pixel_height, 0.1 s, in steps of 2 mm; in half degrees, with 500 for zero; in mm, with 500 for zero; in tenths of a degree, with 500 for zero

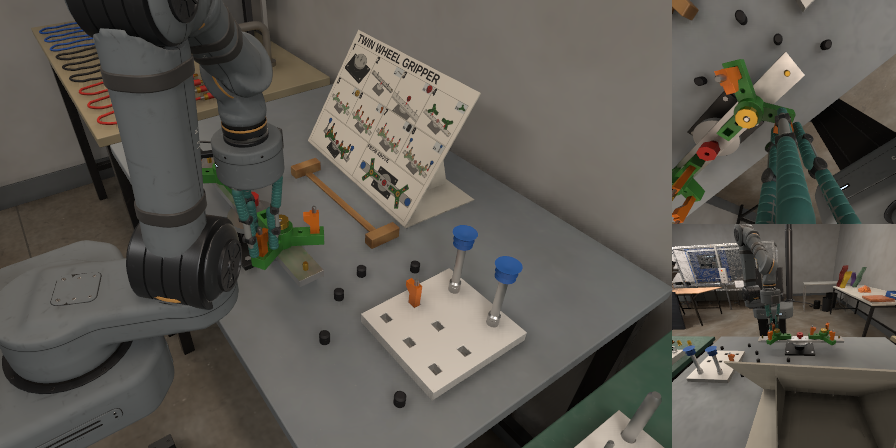R -127 553 643, 1 100 1, 55 0 -84, 26. Base. Camera 1523, 0 63 78, 100 0 0

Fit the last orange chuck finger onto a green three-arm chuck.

R259238489 B500500500
